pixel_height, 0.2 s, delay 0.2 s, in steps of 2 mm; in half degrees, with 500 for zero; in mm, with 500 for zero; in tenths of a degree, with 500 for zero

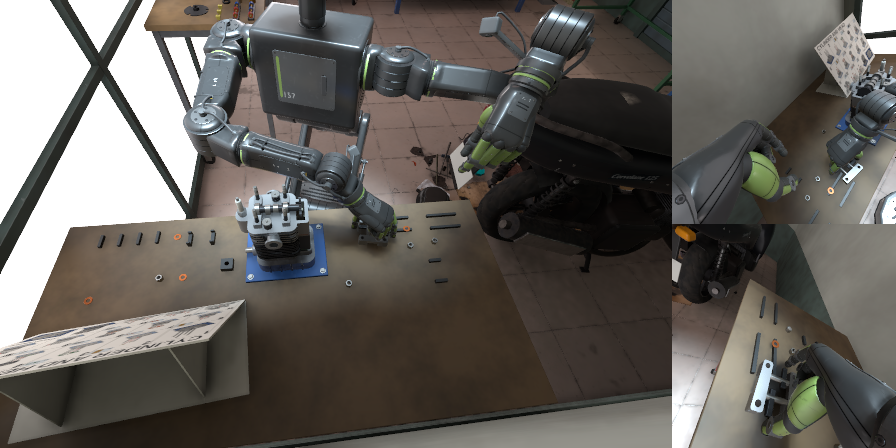R 121 671 432, 2 100 -1, 96 -2 -26, 59, tips 15 -3 124, 15 97 125, 6 43 74, -10 40 66, -21 39 60. L 254 406 421, -24 97 7, 32 2 95, 17, tips 15 -24 125, 15 -69 125, 6 -43 75, -10 -40 66, -21 -39 60. Base. Camera 1498, 3 83 55, 100 -3 0

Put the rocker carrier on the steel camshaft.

R373229411500500500478t500517501i500483501m500500498r500500498l500500498 L465158546500500500501t500499499i500500500m500500500r500500500l500500500 B500500500
